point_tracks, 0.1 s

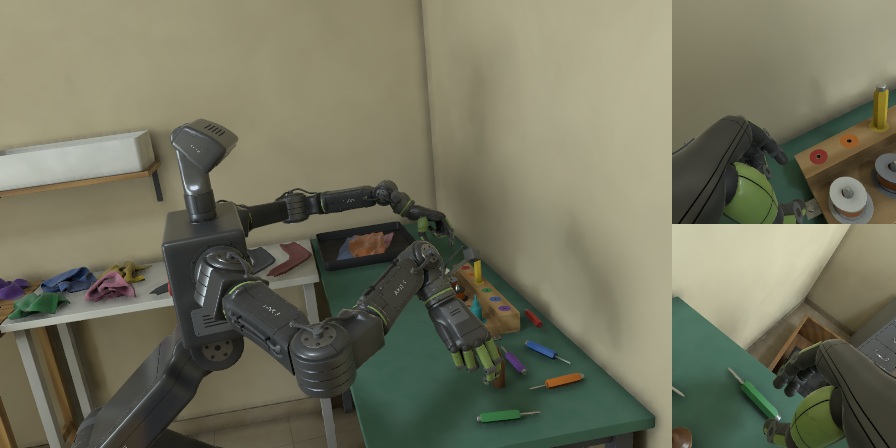R 262 260 1012, 32 89 32, 33 21 -92, 31, tips 15 23 125, 24 70 126, 6 70 125, -10 40 66, -22 39 60. L 301 62 1617, 30 95 -6, -95 30 4, 25, tips 15 -19 124, 15 -75 125, 6 -43 74, -10 -40 66, -21 -39 60. Base. Camera 663, -12 -95 -29
0: (464.7, 311.4, 0.974)
1: (473.2, 361.6, 1.035)
2: (489.5, 374.3, 0.988)
3: (0.015, 0.023, 0.125)
4: (0.024, 0.070, 0.126)
5: (0.006, 0.070, 0.125)
6: (-0.010, 0.040, 0.066)
7: (-0.022, 0.039, 0.060)
10: (427.0, 205.0, 1.625)
11: (432.3, 247.1, 1.618)
12: (447.4, 242.4, 1.617)
13: (0.015, -0.019, 0.124)
14: (0.015, -0.075, 0.125)
15: (0.006, -0.043, 0.074)
16: (-0.010, -0.040, 0.066)
17: (-0.021, -0.039, 0.060)
base: (0.000, 0.000, 0.000)

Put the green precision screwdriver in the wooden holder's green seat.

0: (466.4, 322.7, 0.975)
1: (479.2, 372.8, 1.032)
2: (491.7, 386.9, 0.983)
5: (0.006, 0.069, 0.125)
7: (-0.021, 0.039, 0.060)
10: (426.9, 205.0, 1.626)
11: (432.3, 247.1, 1.618)
12: (447.3, 242.4, 1.617)
14: (0.016, -0.075, 0.125)
